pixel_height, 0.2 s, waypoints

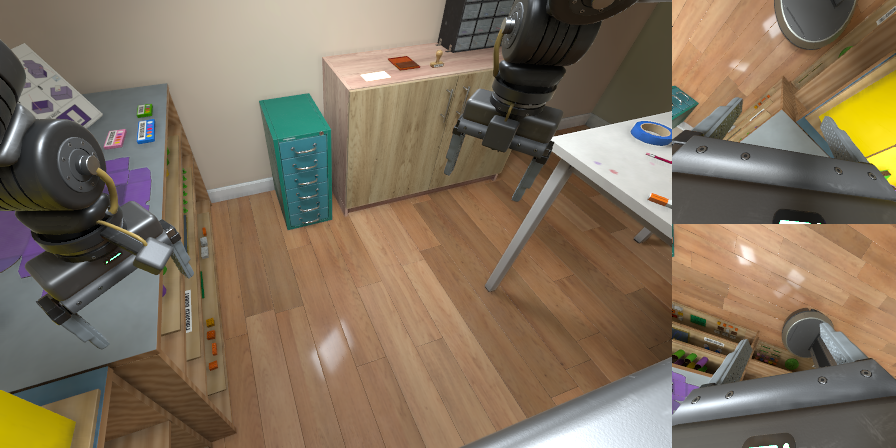R 228 323 399, -1 100 0, 82 1 -57, 96. L -241 367 213, 0 100 0, -58 0 -81, 110. Base. Head -18 47. Camera 672, 0 73 68, 100 0 0

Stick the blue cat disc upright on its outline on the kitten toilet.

R481177350500500500500 L143300305500500500500 B510500500
